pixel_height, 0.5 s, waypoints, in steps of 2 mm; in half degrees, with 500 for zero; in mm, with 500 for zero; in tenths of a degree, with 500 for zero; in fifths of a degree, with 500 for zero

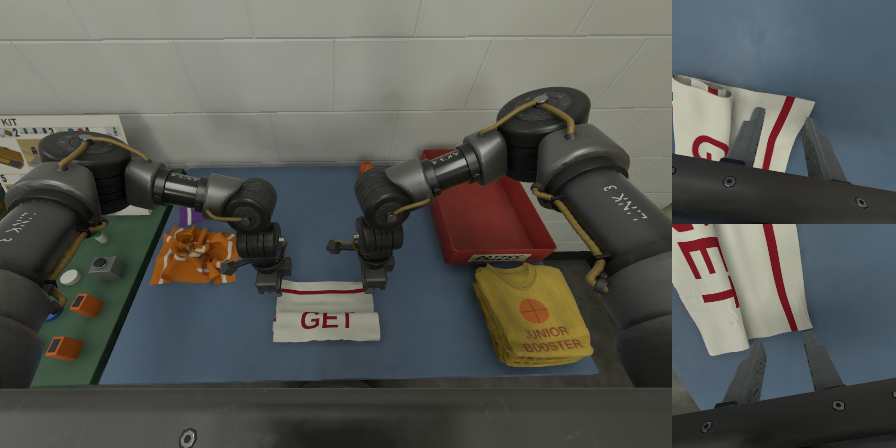R 78 623 277, 0 100 0, -3 0 100, 38. L -146 655 282, 0 100 0, -2 0 100, 38. Base. Head 0 54. Camera 1509, 0 81 58, 100 0 0

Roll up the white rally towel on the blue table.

R365285407500498501494 L281286407501507500497 B500500500 E500500
